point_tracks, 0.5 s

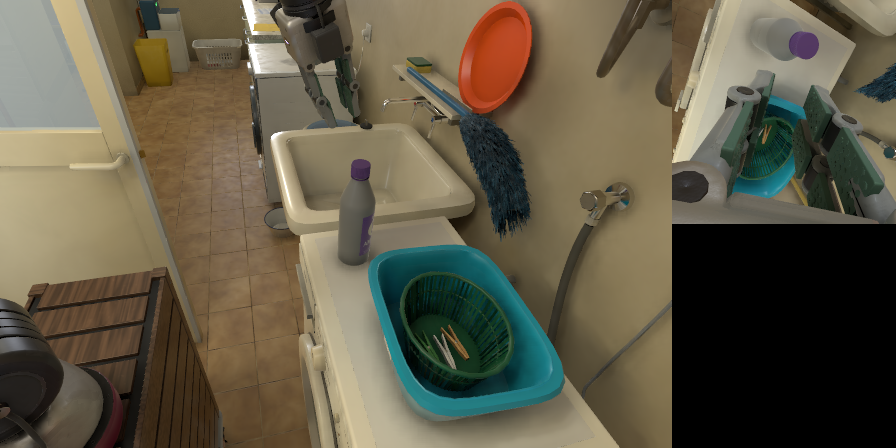R 1 -183 563, 24 59 77, 88 -46 8, 27. Camera 615, 4 -77 -63
0: (313.4, 25.1, 0.470)
1: (321.9, 110.5, 0.561)
2: (349.2, 97.1, 0.565)

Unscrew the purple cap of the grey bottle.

0: (346.1, 53.3, 0.582)
1: (332.6, 121.6, 0.667)
2: (357.8, 125.2, 0.656)
